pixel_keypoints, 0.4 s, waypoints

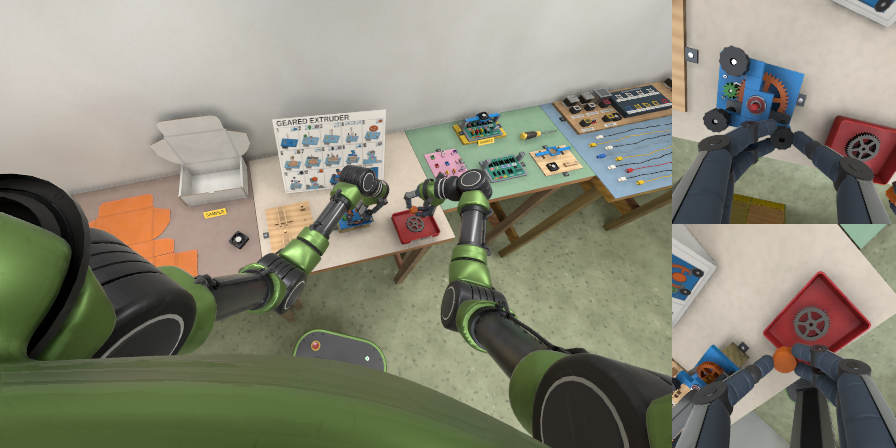R 270 -54 954, -18 35 92, 88 48 -1, 19, tips 0 -19 145, 12 17 146, -12 18 146. L 118 -42 965, -2 45 89, 92 -34 19, 15, tips 0 17 145, 12 -16 146, -12 -16 146. Base. Head 13 63. Camera 962, 0 -45 -89

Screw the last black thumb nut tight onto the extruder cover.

R595451500574472500580478500t500506498i500495498m500494498 L538453498535483493530479505t500490496i500508497m500510497 B500500500 E499499
